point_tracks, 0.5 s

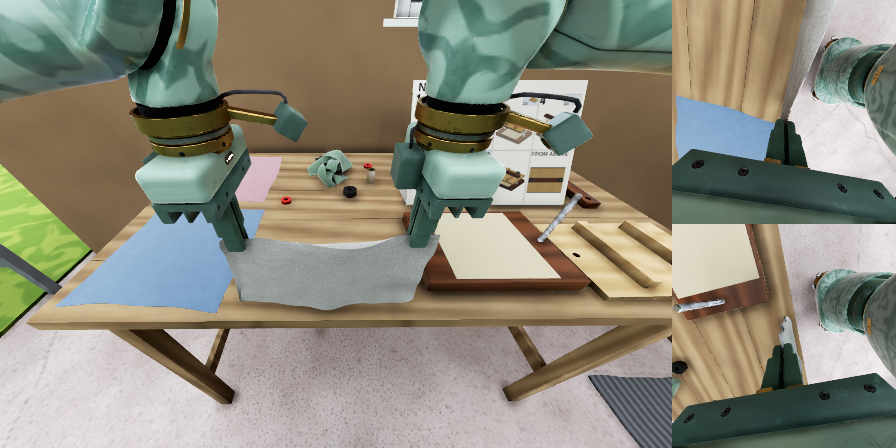R 103 14 283, 0 75 66, 2 66 -75, 2. L -124 19 279, 0 75 66, 3 66 -75, 2. Base. Head -3 41. Camera 361, 0 -75 -66
0: (448.3, 139.4, 0.204)
1: (414.3, 228.2, 0.291)
2: (419.4, 240.5, 0.275)
10: (196.1, 142.8, 0.200)
11: (232.5, 244.5, 0.271)
12: (238.1, 231.9, 0.288)
base: (0.000, 0.000, 0.000)
head: (-0.050, 0.721)

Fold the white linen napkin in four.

0: (431.7, 158.1, 0.239)
1: (407.0, 236.2, 0.321)
2: (412.2, 248.5, 0.301)
10: (216.4, 161.3, 0.235)
11: (241.7, 252.0, 0.298)
12: (247.1, 239.5, 0.317)
